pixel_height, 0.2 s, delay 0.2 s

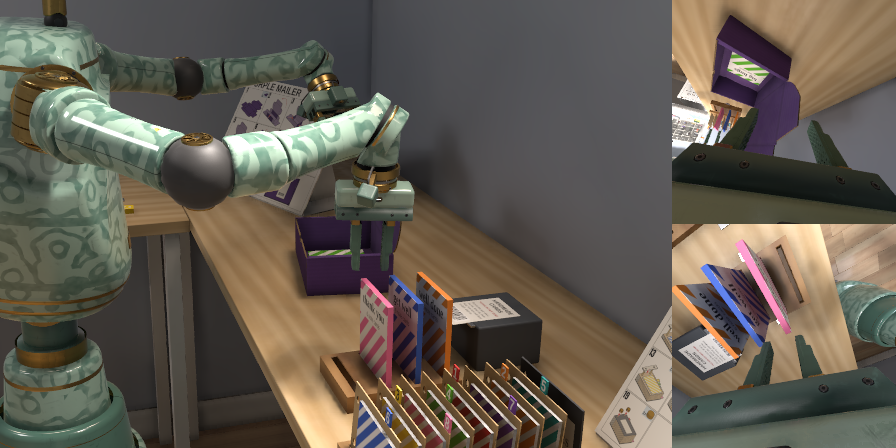R 54 473 1266, -4 100 5, -100 -3 -6, 32. L 28 432 1875, 37 73 -57, 85 -1 53, 70. Base. Camera 647, 0 31 95, 100 -1 0

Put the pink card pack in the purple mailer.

R376272180495472495500 L347141215 B500500500
